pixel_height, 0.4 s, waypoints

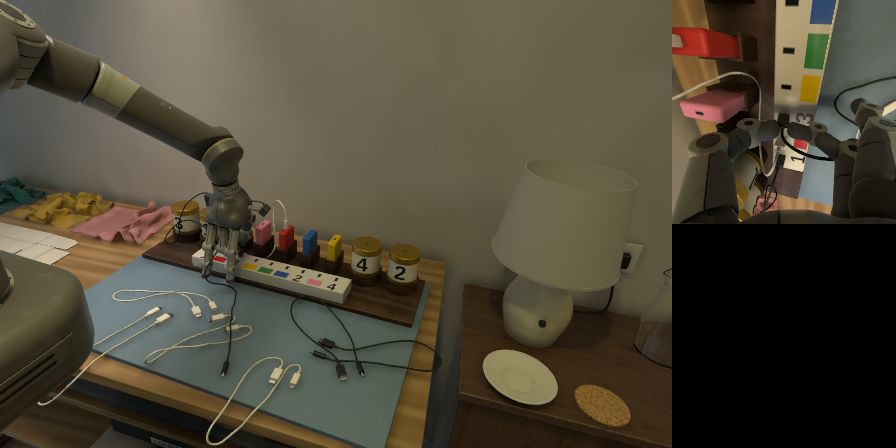R -229 538 922, 5 98 20, -33 21 -92, 9, tips 0 -18 159, 30 96 176, 0 14 160, -30 105 172. Base. Camera 627, 2 45 89, 100 -4 0

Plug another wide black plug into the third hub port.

R239251075500500499491t500525482i500500500m500464473r500500500 B500500500
